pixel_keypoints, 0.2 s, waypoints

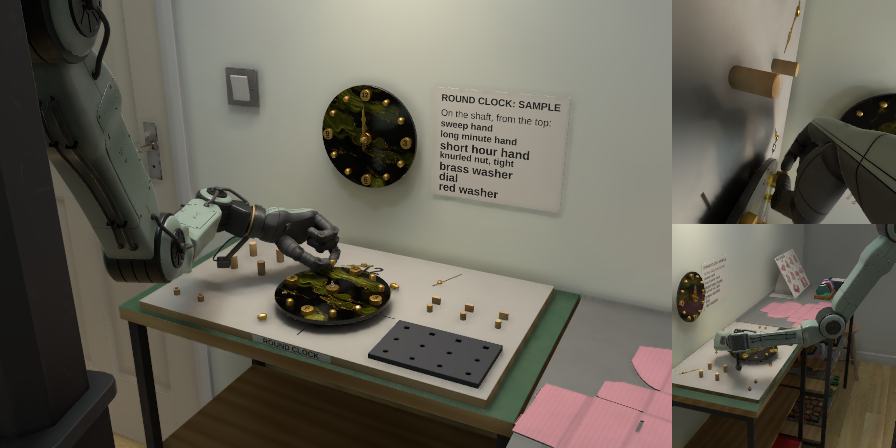R -2 77 1423, 79 56 -23, 48 -34 80, 0, tips 22 41 129, 24 67 131, 9 53 81, -13 50 73. Base. Camera 1517, -2 -93 -38

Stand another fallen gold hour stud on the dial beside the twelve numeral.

R451507501495562499502555503t501503499i500498499m500500499r500500500 B500500500
